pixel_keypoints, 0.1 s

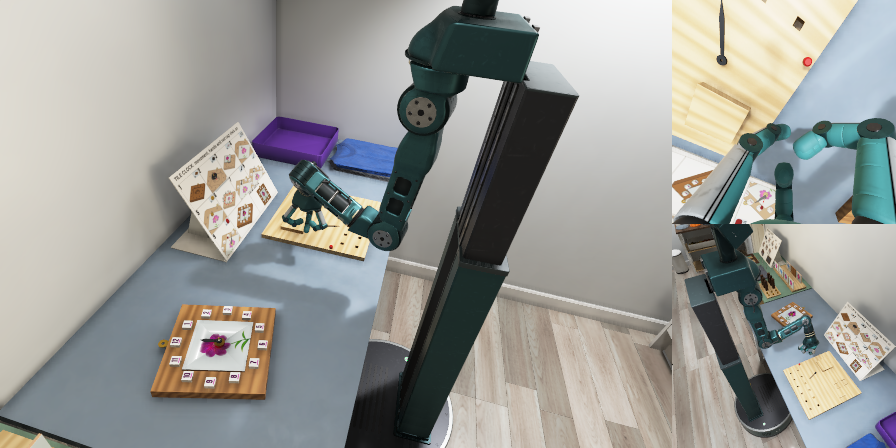R -93 15 1257, -10 80 59, -19 57 -80, 10, tips 0 0 152, 17 10 113, -17 10 112. Base. Camera 857, 9 -80 -60

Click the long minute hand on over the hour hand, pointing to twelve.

R481444541481486541476496537t500500500i500500500m500500500 B500500500
